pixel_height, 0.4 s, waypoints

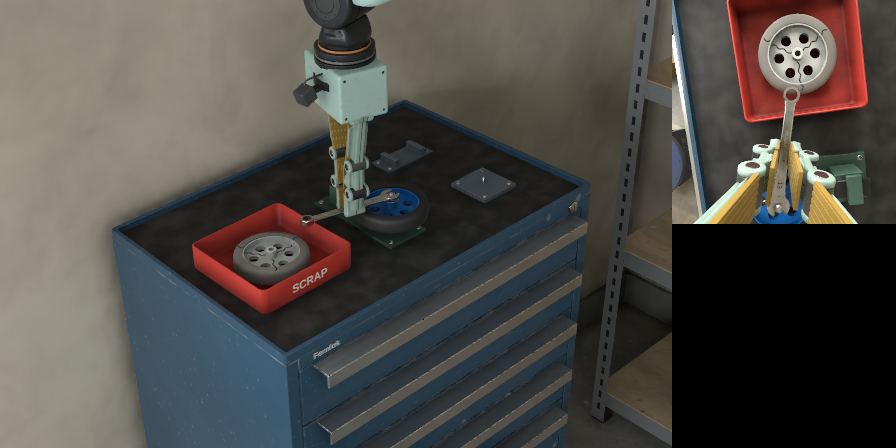R -8 914 1506, 1 100 -1, -45 1 89, 13. Camera 1001, -2 54 84, 100 3 0

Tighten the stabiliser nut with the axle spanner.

R346193087501523501487
